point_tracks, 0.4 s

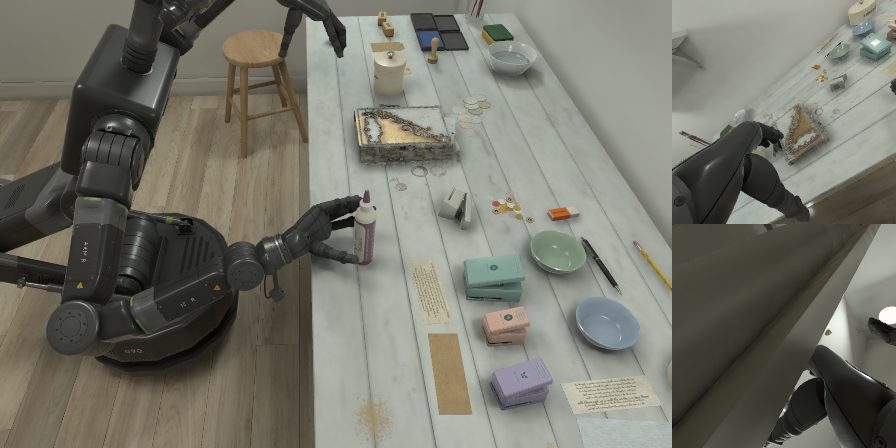R 46 21 934, 92 3 -39, 30 -69 66, 96, tips 15 -11 123, 21 106 124, 4 106 126, -13 106 122, -28 101 104. L -51 -355 1051, -1 69 72, -100 3 -4, 96, tips 15 12 123, 21 -106 124, 4 -106 125, -13 -107 122, -28 -104 102. Camera 1503, 0 -69 -72
0: (301.2, 232.0, 0.980)
1: (351.4, 258.0, 0.896)
2: (368.4, 213.1, 0.972)
3: (0.015, -0.011, 0.123)
4: (0.021, 0.106, 0.124)
5: (0.004, 0.106, 0.126)
6: (-0.013, 0.106, 0.122)
7: (-0.028, 0.101, 0.104)
10: (308.6, -9.2, 0.965)
11: (282.0, 50.9, 1.049)
12: (338.6, 49.8, 1.054)
13: (0.015, 0.012, 0.123)
14: (0.021, -0.106, 0.124)
15: (0.004, -0.106, 0.125)
16: (-0.013, -0.107, 0.122)
17: (-0.028, -0.104, 0.102)

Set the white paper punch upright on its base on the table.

0: (293.4, 229.7, 0.983)
1: (342.6, 255.5, 0.898)
2: (360.3, 210.9, 0.975)
3: (0.015, -0.012, 0.123)
4: (0.021, 0.105, 0.125)
5: (0.004, 0.106, 0.125)
6: (-0.013, 0.107, 0.122)
7: (-0.028, 0.105, 0.102)
10: (308.6, -9.1, 0.965)
11: (282.1, 51.0, 1.049)
12: (338.6, 49.9, 1.054)
